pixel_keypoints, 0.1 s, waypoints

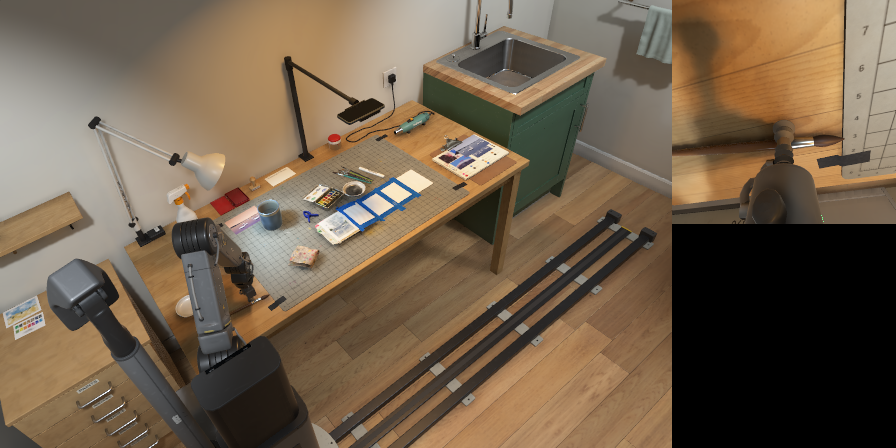R -302 269 1723, 11 72 69, 81 -47 35, 40. Base. Camera 1344, -11 -72 -69

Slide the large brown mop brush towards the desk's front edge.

R404585493406624493420611493 B500500500
